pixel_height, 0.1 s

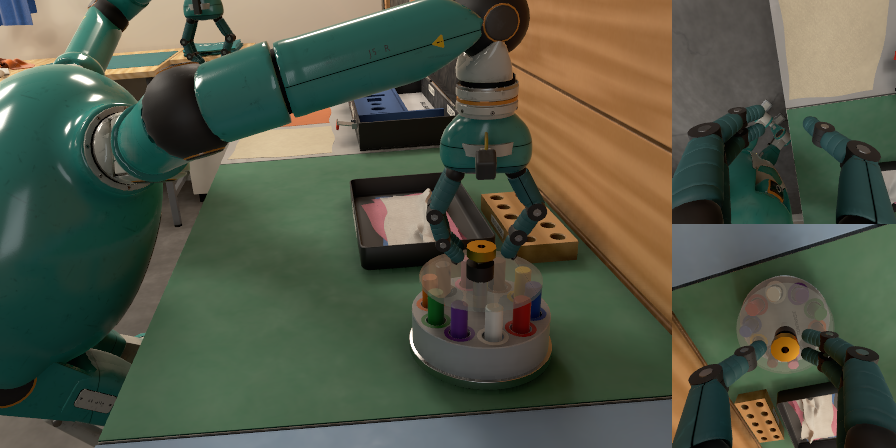R 139 300 600, 0 100 0, -99 0 16, 38, tips 0 -28 145, 12 27 146, -12 27 146. L -303 201 1451, 0 100 1, 99 0 -17, 42, tips 0 30 146, 12 -29 147, -12 -29 146. Base. Camera 433, -3 40 92, 100 7 0

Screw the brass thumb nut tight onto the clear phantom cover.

R482244133500500500492t500504500i500495500m500495500 L210058232500500500501t500500500i500500500 B500500500
